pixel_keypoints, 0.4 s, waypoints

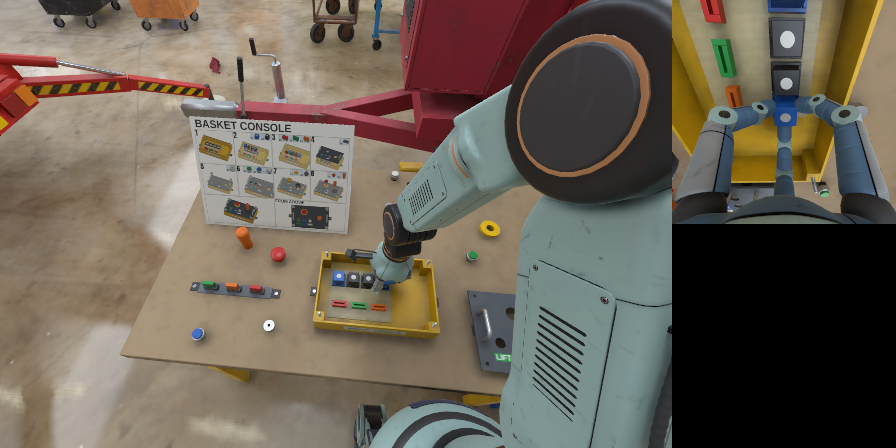R 118 137 704, -4 56 83, 57 -67 48, 24, tips 0 -19 146, 20 11 146, -16 10 145. Base. Camera 701, 0 -57 -82

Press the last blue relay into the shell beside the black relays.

R555550511543589513548576503t501529482i464478471m530481477 B500500500
